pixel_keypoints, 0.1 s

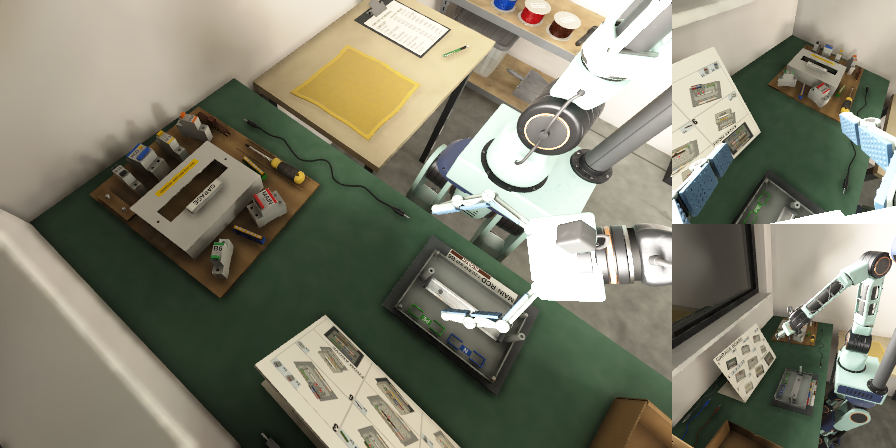R 151 54 470, -78 11 61, -6 -99 10, 138. Base. Camera 755, 6 -42 -91

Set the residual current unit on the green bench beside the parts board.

R697548500608635500598473500 B519496503
